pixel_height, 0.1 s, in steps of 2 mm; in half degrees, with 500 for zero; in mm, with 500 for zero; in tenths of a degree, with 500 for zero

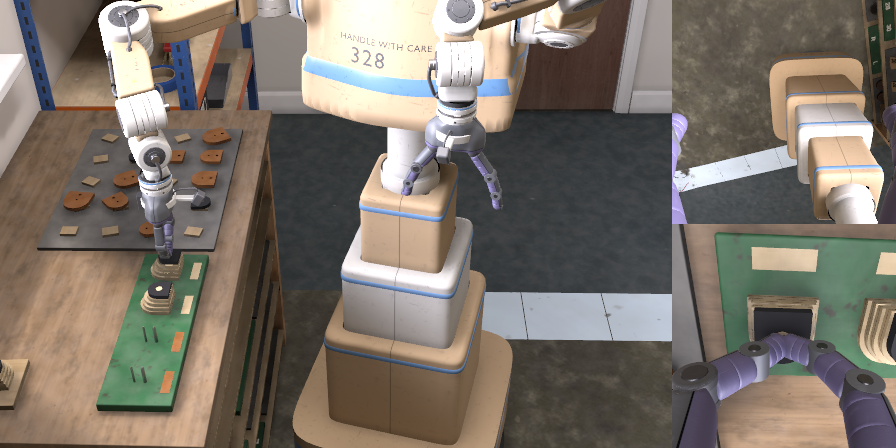R -363 1150 1418, -1 100 0, -5 -1 -100, 0, tips 0 -5 144, 0 4 145. L 158 899 1232, 0 100 0, -96 0 29, 126, tips 0 75 146, 0 -74 147. Base. Camera 2022, -2 61 79, 100 3 0

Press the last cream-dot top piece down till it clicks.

R167250434500500500500t500510493i500480486 L450194561500500500500 B500500500
